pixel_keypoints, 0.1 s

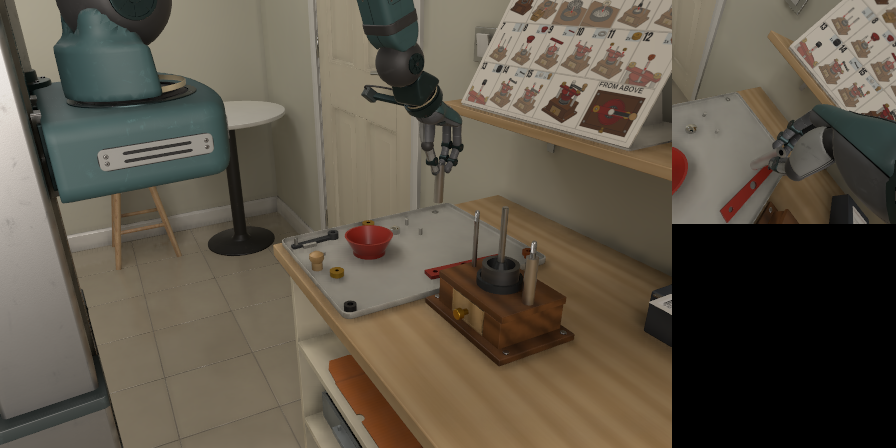R 195 -108 1028, 8 90 43, 78 -32 54, 9, tips 15 33 124, 24 58 125, 7 55 126. Base. Camera 525, -4 -92 -40

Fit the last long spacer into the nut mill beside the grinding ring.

R616304441612408446620403440t500509498i499495498m500496498 B500500500
